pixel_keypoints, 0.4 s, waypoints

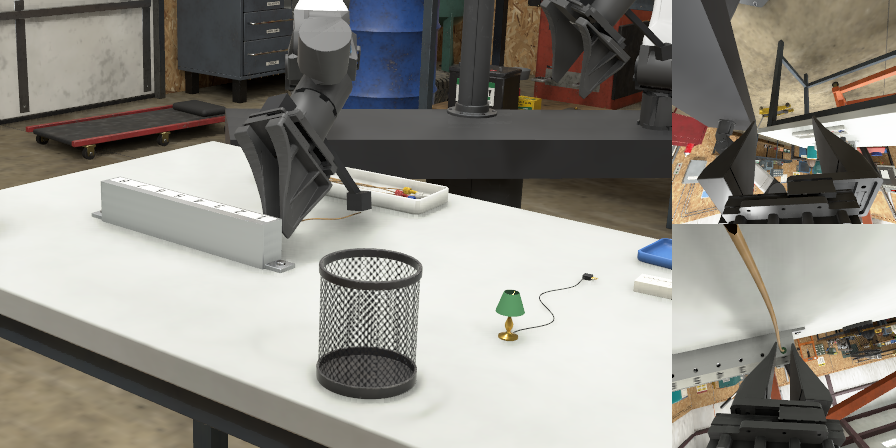R -58 4 1198, -38 73 -57, 77 -9 -63, 19. L 350 -209 1657, -64 76 12, 33 41 -85, 75. Camera 389, 3 -95 -30

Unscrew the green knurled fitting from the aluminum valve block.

R489395505437514504465504502 L787193500
